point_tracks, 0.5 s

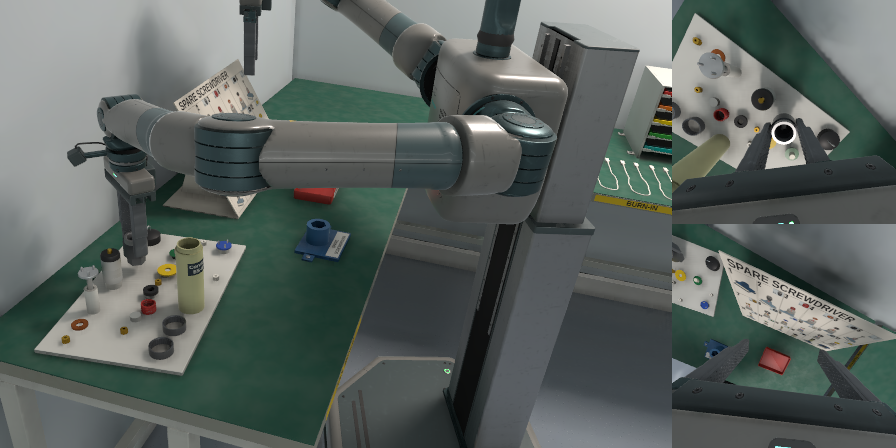R -202 -386 1413, -8 87 49, -7 -50 87, 128. L -391 38 1151, -9 87 49, -61 -44 66, 45. Camera 701, 8 -87 -49
0: (250.6, 8.2, 1.354)
1: (248.3, 69.3, 1.349)
2: (251.6, 53.2, 1.477)
10: (128.9, 187.1, 1.092)
11: (127.6, 235.0, 1.173)
12: (140.4, 250.3, 1.130)

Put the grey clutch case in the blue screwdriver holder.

0: (250.9, 8.2, 1.354)
1: (248.5, 69.3, 1.349)
2: (251.8, 53.1, 1.477)
10: (195.4, 163.5, 1.127)
11: (189.3, 213.1, 1.202)
12: (206.0, 224.1, 1.170)
